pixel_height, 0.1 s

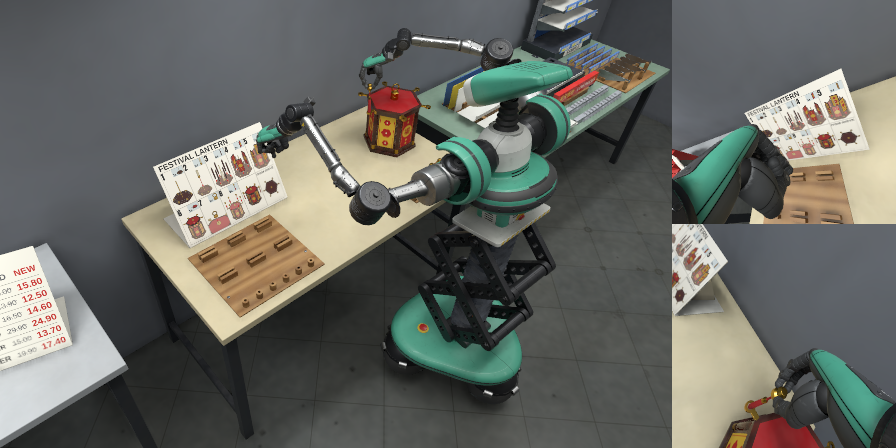R 159 1008 1811, 0 100 -1, -93 0 37, 11, tips 15 35 123, 23 60 124, 6 61 125, -10 43 56, -22 42 51. L -170 994 1334, 0 100 1, 91 1 -42, 0, tips 21 -44 80, 17 -46 124, 6 -44 74, -10 -40 67, -22 -39 60. Base. Camera 1323, 2 69 72, 100 -3 0

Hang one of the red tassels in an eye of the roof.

R369092281500500500489t501508497i499498499m500495498r500500500l500500500 L273154329500500500500t500500500i500499500m500500500r500500500l500500500 B500500500
